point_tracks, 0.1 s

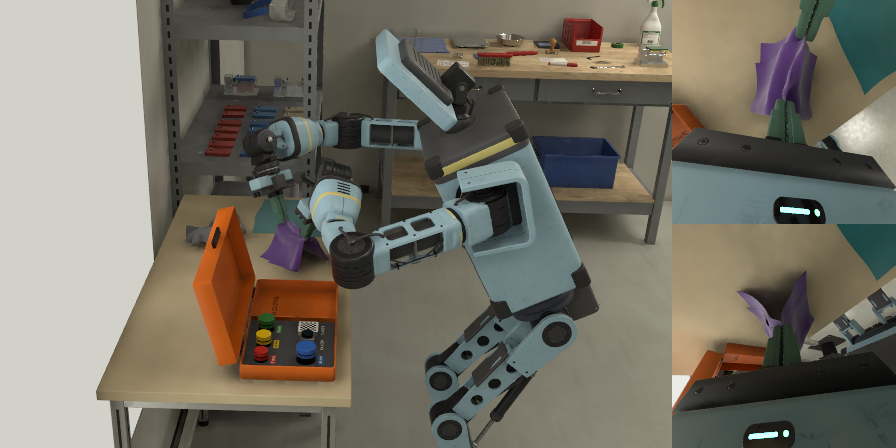R -142 -16 2326, 29 95 5, 74 -26 62, 2. L -76 22 2251, -34 66 67, 74 -25 62, 2. Base. Camera 1052, 3 -91 -41
0: (268.5, 174.2, 2.319)
1: (278.6, 218.2, 2.319)
2: (285.0, 216.1, 2.333)
10: (321.1, 199.9, 2.170)
11: (309.0, 230.3, 2.257)
12: (302.6, 232.4, 2.244)
base: (0.000, 0.000, 0.000)

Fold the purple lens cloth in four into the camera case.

0: (269.5, 167.2, 2.313)
1: (279.0, 211.5, 2.312)
2: (285.7, 209.5, 2.326)
10: (320.2, 193.4, 2.160)
11: (308.5, 224.1, 2.248)
12: (302.5, 226.0, 2.236)
